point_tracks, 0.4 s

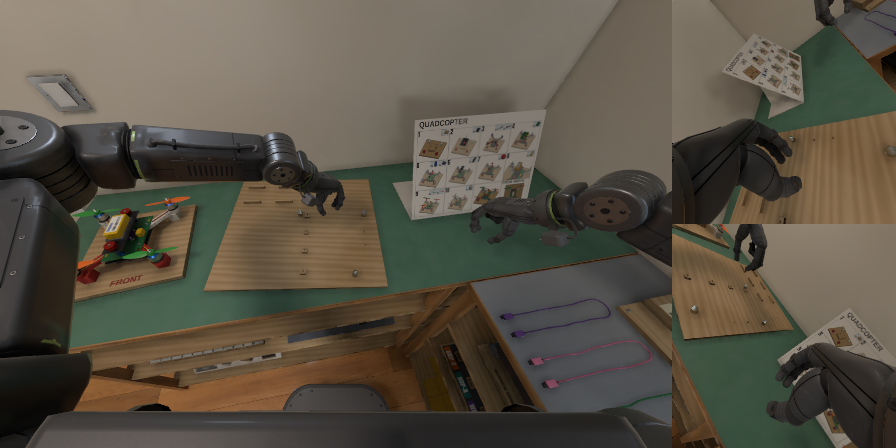R 326 20 492, 0 64 77, -50 -67 55, 25, tips 12 20 105, 19 58 105, 6 58 105, -8 34 55, -18 33 49. L -16 -39 562, 0 64 76, -78 48 -40, 25, tips 13 -21 105, 20 -59 105, 5 -58 105, -8 -34 56, -18 -33 50. Base. Head 0 50. Camera 563, 0 -64 -77
0: (517.7, 191.4, 0.400)
1: (492.4, 239.6, 0.479)
2: (474.6, 225.4, 0.504)
3: (0.012, 0.020, 0.105)
4: (0.019, 0.058, 0.105)
5: (0.006, 0.058, 0.105)
6: (-0.008, 0.034, 0.055)
7: (-0.018, 0.033, 0.049)
10: (327.2, 167.6, 0.471)
11: (321.3, 211.5, 0.553)
12: (335.5, 203.5, 0.571)
13: (0.013, -0.021, 0.105)
14: (0.020, -0.059, 0.105)
15: (0.005, -0.058, 0.105)
16: (-0.008, -0.034, 0.056)
17: (-0.018, -0.033, 0.050)
base: (0.000, 0.000, 0.000)
head: (0.002, 0.871)

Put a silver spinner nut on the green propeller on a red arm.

0: (517.4, 191.3, 0.400)
1: (492.2, 239.4, 0.480)
2: (474.5, 225.3, 0.505)
3: (0.013, 0.020, 0.105)
5: (0.006, 0.057, 0.105)
10: (345.9, 186.8, 0.434)
11: (336.4, 231.4, 0.515)
12: (351.3, 221.0, 0.536)
13: (0.013, -0.019, 0.105)
15: (0.005, -0.059, 0.105)
17: (-0.018, -0.033, 0.049)
base: (0.000, 0.000, -0.001)
